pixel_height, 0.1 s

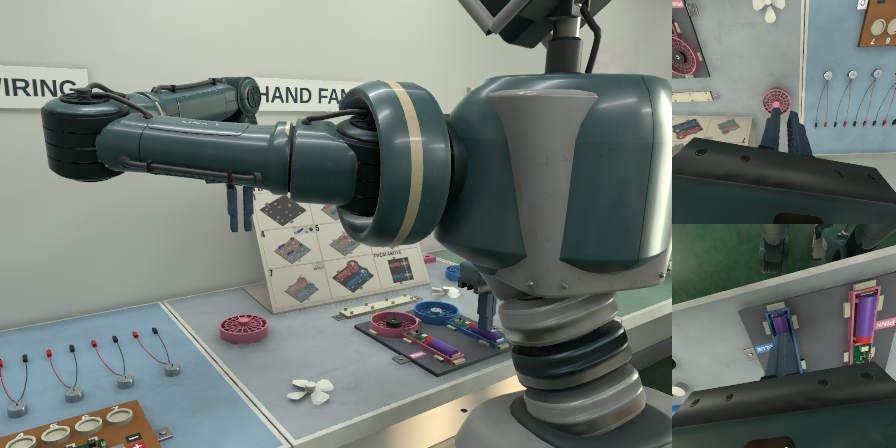R 279 377 899, -1 100 0, -84 0 -55, 0. L -159 185 858, 0 100 1, -95 0 -31, 12. Base. Camera 417, 0 21 98, 100 -1 0

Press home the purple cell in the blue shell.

R485331023499500500500 L240223232500500500500 B500500500
